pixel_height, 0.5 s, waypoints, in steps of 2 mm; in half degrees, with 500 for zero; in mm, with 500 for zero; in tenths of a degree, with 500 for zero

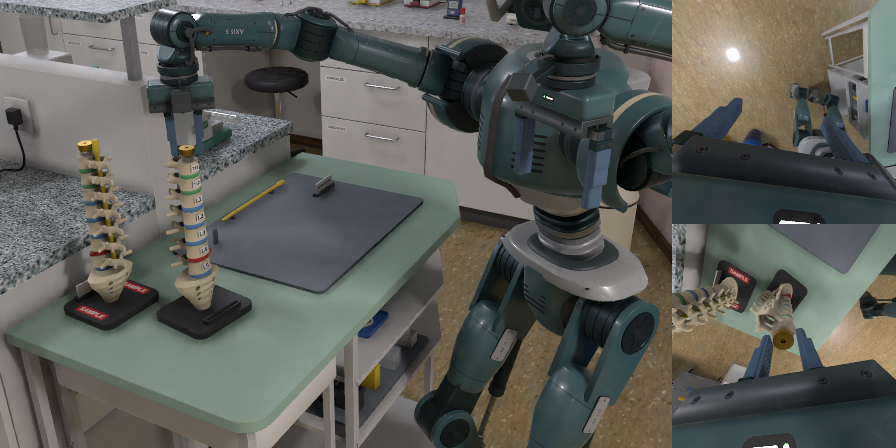R -275 488 1319, 0 100 -1, 98 0 18, 34. L 257 378 880, 0 100 0, -46 0 89, 110. Base. Camera 1639, -1 44 90, 100 2 0

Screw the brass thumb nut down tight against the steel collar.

R186146576501371501500 L555179631 B500500500
